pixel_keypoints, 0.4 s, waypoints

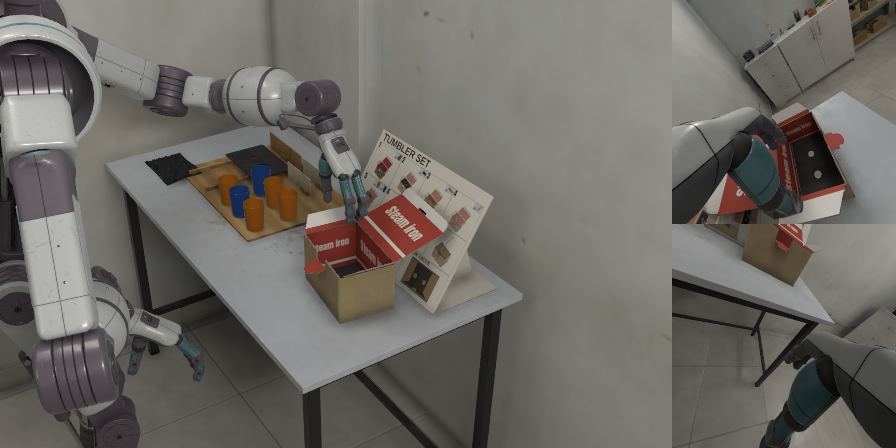R -373 316 1878, 1 85 53, 100 1 -3, 119, tips 21 -14 152, 30 130 154, 6 130 155. L 10 -45 1992, 2 85 52, -56 -42 71, 89, tips 21 -5 154, 34 -114 155, 9 -115 155. Base. Camera 1926, -1 -86 -52

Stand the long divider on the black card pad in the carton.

R323649500298713500361714500t500500500i500500500m500500500 L491379548481438538504453555t500485500i500517500m500518500 B500500500
